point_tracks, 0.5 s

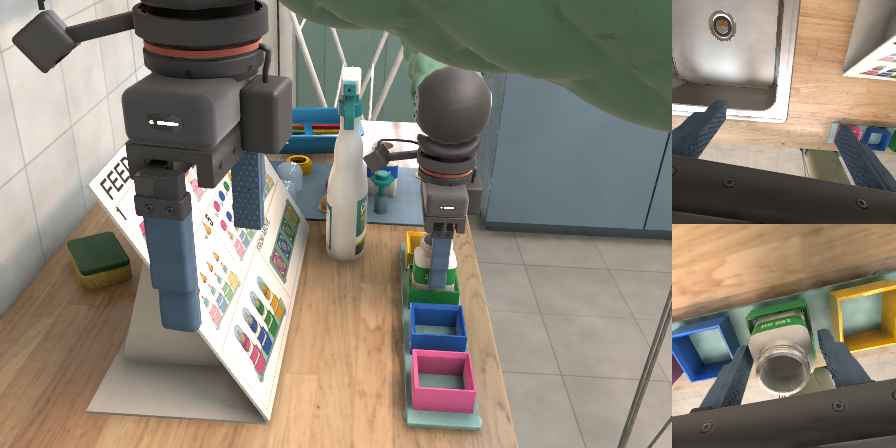R 127 48 876, -2 88 48, 6 -48 88, 66. L -74 19 430, -2 88 48, 20 -46 86, 110. Base. Camera 1430, 2 -88 -48
0: (443.7, 175.3, 0.819)
1: (436.8, 279.4, 0.838)
2: (432.4, 243.9, 0.914)
10: (204.3, 63.7, 0.373)
11: (249.8, 207.1, 0.486)
12: (176.0, 312.7, 0.374)
base: (0.000, 0.000, 0.000)

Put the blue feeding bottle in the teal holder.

0: (445.0, 164.0, 0.813)
1: (437.9, 269.1, 0.832)
2: (433.5, 234.3, 0.908)
10: (204.5, 63.8, 0.373)
11: (249.9, 207.1, 0.486)
12: (176.2, 312.9, 0.374)
